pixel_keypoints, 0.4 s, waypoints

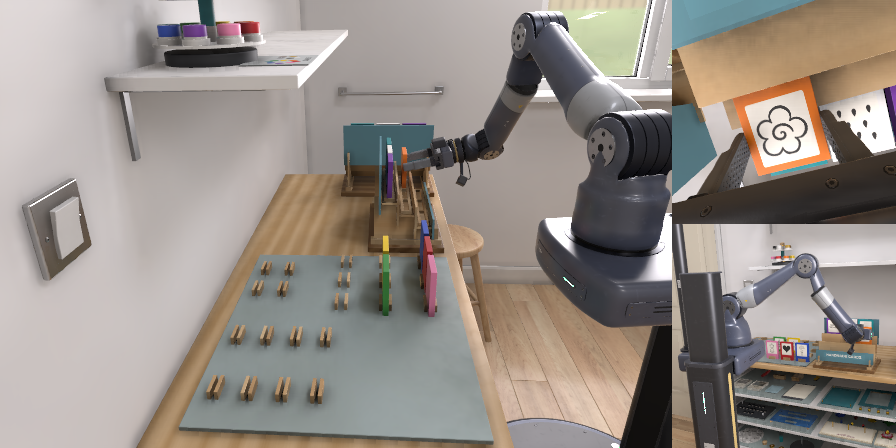R 198 -172 1407, -96 20 17, -8 41 -91, 73. Base. Camera 581, -2 -91 -40

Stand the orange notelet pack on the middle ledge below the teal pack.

R612395502569404499570417505 B500500500
